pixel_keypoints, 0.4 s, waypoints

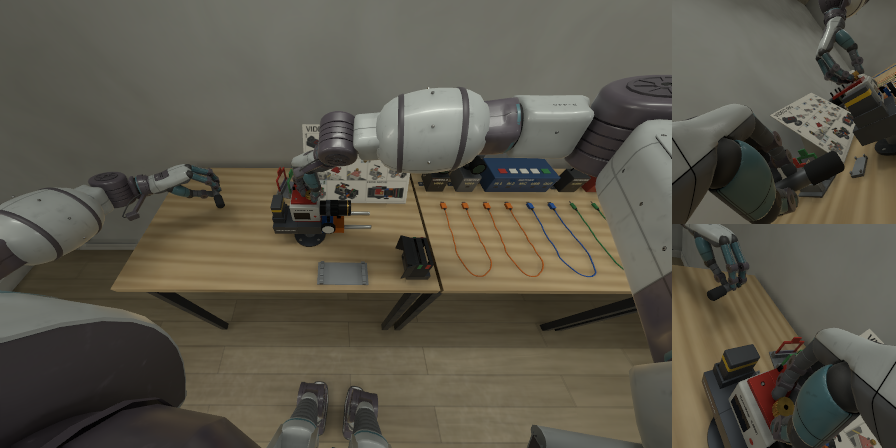R -80 -93 678, 0 63 78, -59 -63 51, 18, tips 19 37 153, 33 75 155, 9 76 154. L -430 -121 781, 55 18 82, -67 68 30, 14, tips 22 -39 153, 34 -73 155, 9 -74 154. Base. Head 8 54. Camera 718, 0 -59 -81

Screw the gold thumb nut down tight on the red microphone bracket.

R470403499471457505474449498t502512497i499494498m500495499 L338429500375450497378444503t501482495i498509497m499509496 B500500500
